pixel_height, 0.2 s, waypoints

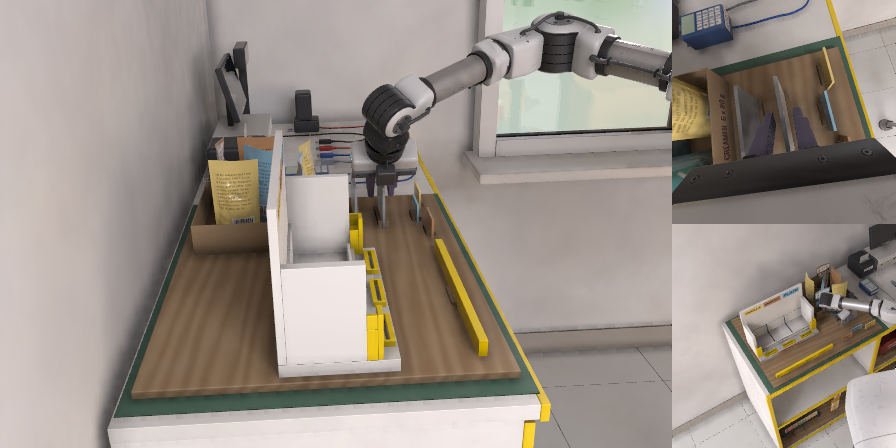R 69 453 1211, -2 81 59, 100 -1 5, 26. Base. Camera 527, -1 40 92, 100 3 0

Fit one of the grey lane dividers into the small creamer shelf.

R380188073501499500474
